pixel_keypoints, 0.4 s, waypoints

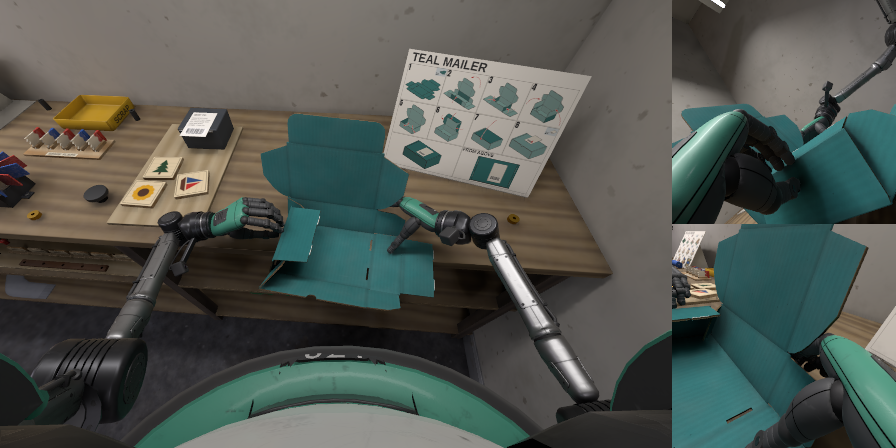R 115 8 659, -63 43 64, -40 -89 21, 96, tips 22 -12 123, 21 104 124, 4 104 125, -13 105 122, -27 100 104. L -138 16 613, 86 23 46, -51 51 69, 15, tips 15 -32 124, 20 -61 125, 4 -63 126, -13 -62 122, -28 -65 110. Base. Head -1 55. Camera 1438, 0 -57 -82

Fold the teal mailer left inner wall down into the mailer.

R583476514553540517534477511t482503499i501500500m500500500r500500500l499503498 L384479512436510498439504514t500499499i499517493m500500499r500501500l500500500 B500500500
